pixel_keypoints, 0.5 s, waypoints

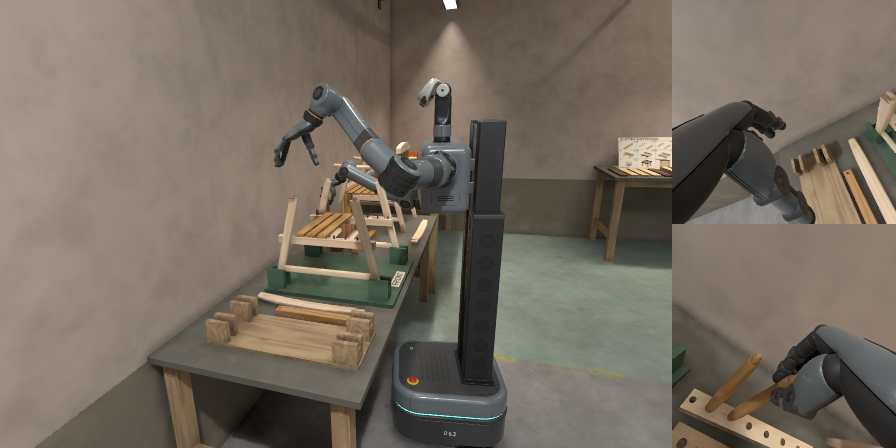R -43 -118 2136, -3 96 29, -94 -13 32, 7, tips 17 33 123, 24 55 125, 6 58 123, -13 52 121. L -123 -201 1290, 4 96 27, 99 1 -16, 96, tips 17 13 122, 29 -106 123, 6 -107 125, -18 -107 121. Base. Camera 703, -4 -96 -27

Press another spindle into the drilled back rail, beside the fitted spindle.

R492435501492468502490468500t503516495i499490496m500495497r500500500 L459350500
